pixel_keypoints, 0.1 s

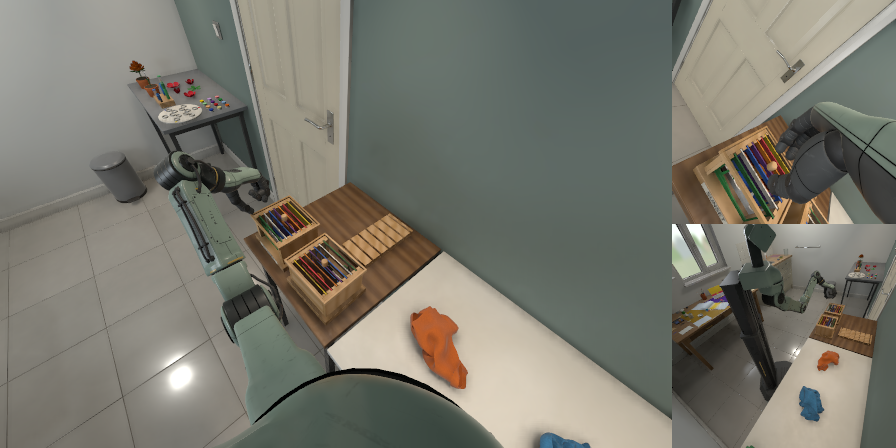R -244 -64 813, 23 63 75, 47 -74 48, 34, tips 20 30 149, 30 82 150, 8 83 150, -13 48 80. Base. Head 17 47. Camera 791, 0 -68 -74

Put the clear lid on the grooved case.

R383434453405482477412459471t500500500i500501500m500500499r500500500 B500500500
